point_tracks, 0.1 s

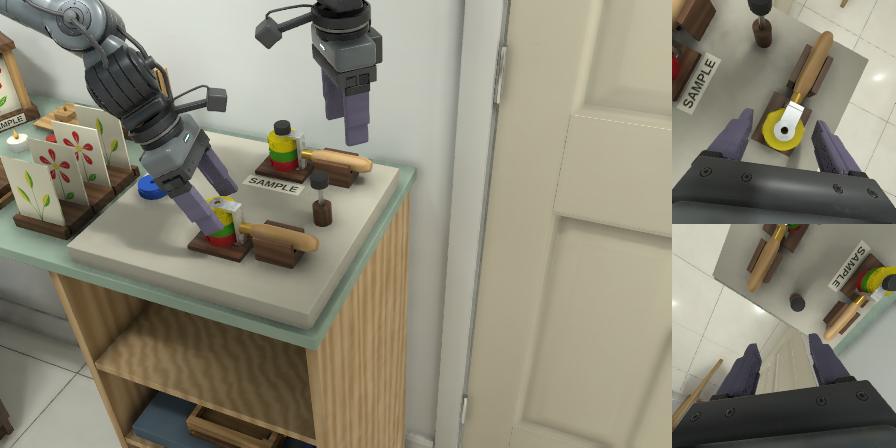R 13 -132 884, 5 78 62, -35 -57 74, 62. L -163 -26 946, 48 72 51, -11 62 -77, 76. Base. Camera 1514, -5 -78 -62
0: (341.0, 31.8, 0.809)
1: (357.1, 135.6, 0.853)
2: (334.2, 106.5, 0.914)
10: (164.6, 136.5, 0.885)
11: (208.4, 226.0, 0.909)
12: (225.4, 184.1, 0.983)
base: (0.000, 0.000, 0.000)

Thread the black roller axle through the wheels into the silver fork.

10: (157.0, 133.9, 0.883)
11: (201.1, 223.5, 0.907)
12: (218.7, 181.8, 0.981)
